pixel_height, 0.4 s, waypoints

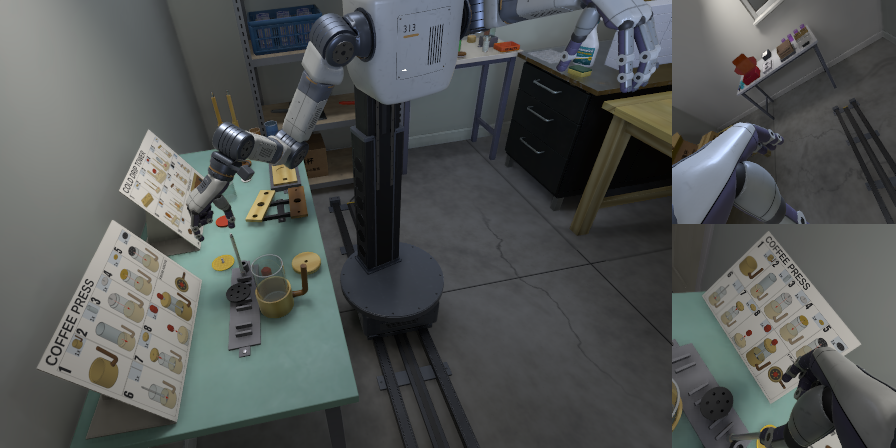R -340 577 723, 0 100 0, -84 0 -55, 43, tips 15 6 125, 15 84 126, 6 44 74, -10 40 65, -22 39 59. L 400 232 637, 0 100 0, -43 0 90, 96, tips 15 12 123, 21 -106 124, 4 -106 125, -13 -107 122, -28 -104 102. Base. Camera 776, -5 63 78, 100 8 0

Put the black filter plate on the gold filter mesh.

R225257148501522500509t500495499i500508499m500500501r500500501l501500500 L593072544500500500500 B500500500
